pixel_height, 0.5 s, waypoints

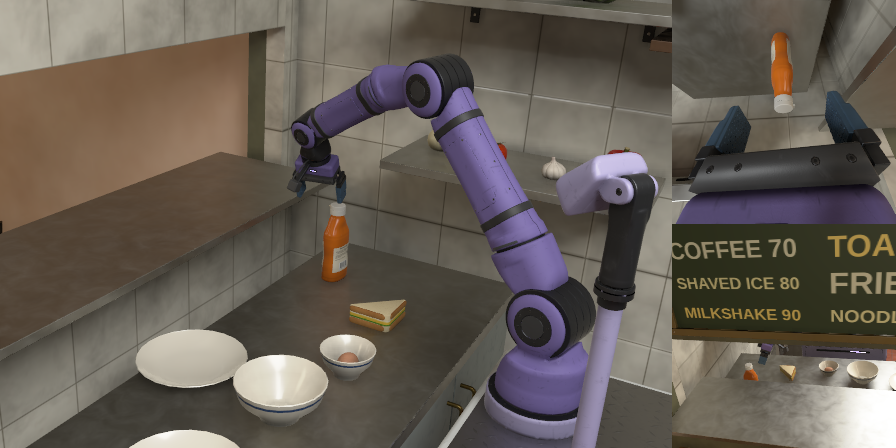R -2 638 1845, 15 93 34, -94 2 35, 94. Camera 904, 2 36 93, 100 -5 0

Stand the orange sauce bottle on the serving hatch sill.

R328192249498528503500
